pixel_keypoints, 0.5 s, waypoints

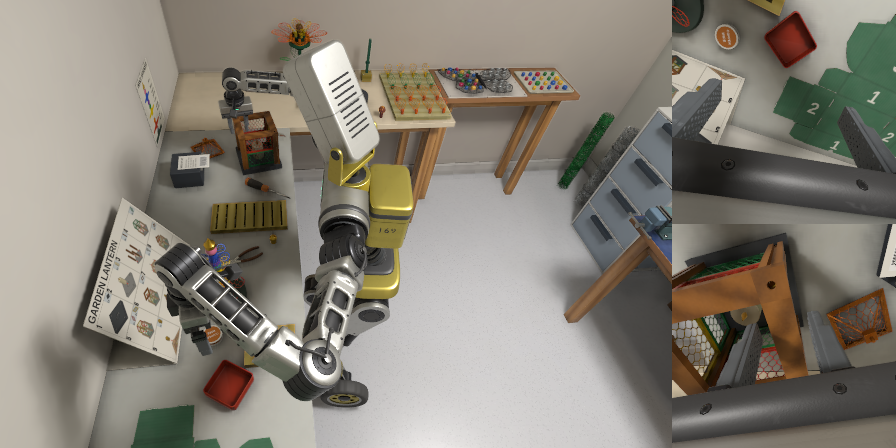R -364 -359 1533, -7 60 79, -94 22 -25, 44. L -275 206 843, -6 65 76, 30 74 -61, 110. Base. Camera 1925, 5 -65 -76

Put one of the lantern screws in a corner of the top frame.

R395321460407360464392367459 B500500500
